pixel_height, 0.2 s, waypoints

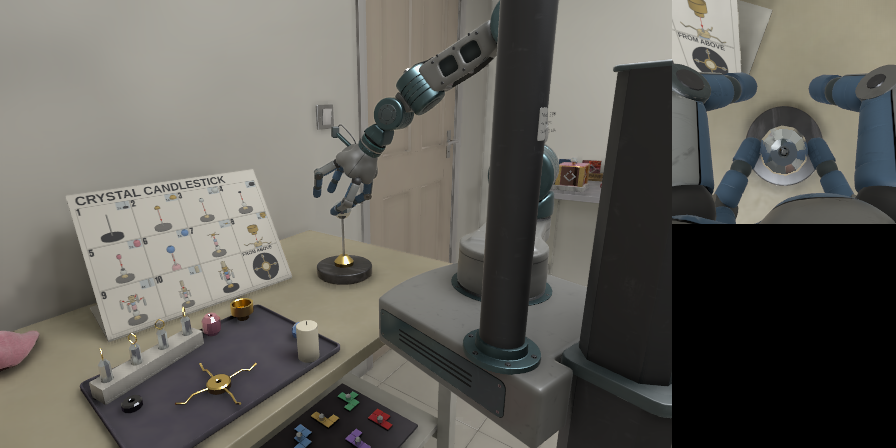R -15 218 996, -54 77 34, 84 45 31, 69, tips 0 -44 157, 42 0 157, 0 45 157, -44 0 157. Base. Camera 421, -1 28 96, 100 4 0

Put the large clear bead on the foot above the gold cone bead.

R334212165500500500497i500500500m500497499r503500499 B500500500
